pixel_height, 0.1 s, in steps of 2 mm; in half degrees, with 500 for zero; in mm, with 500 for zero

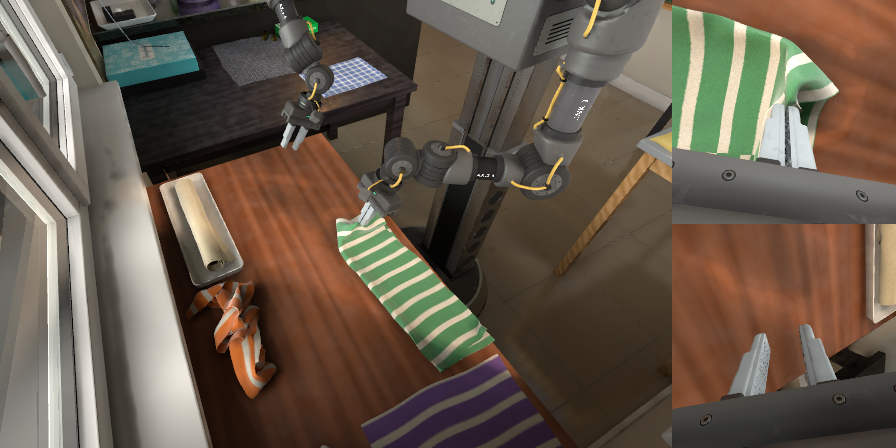R -144 695 916, -46 85 -27, -75 -53 -40, 30. L 66 732 645, -35 94 -3, -53 -16 83, 2. Camera 1606, -1 76 65, 100 1 0

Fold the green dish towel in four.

R289143455 L363218437500500499498
